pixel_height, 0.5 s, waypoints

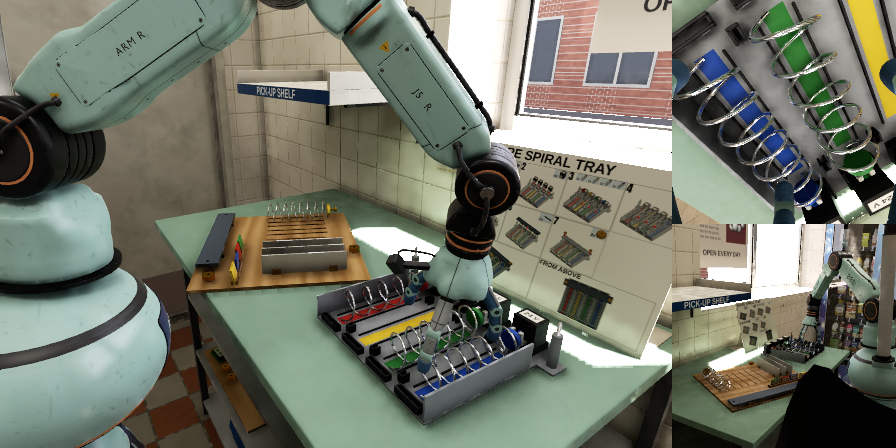R 159 374 541, -9 98 17, 50 -10 86, 141, tips 0 -78 146, 69 40 146, -67 39 147. Base. Camera 451, 0 35 94, 100 0 0

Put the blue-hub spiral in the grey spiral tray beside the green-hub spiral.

R440333067500500500499i500500500m500501500 B500500500
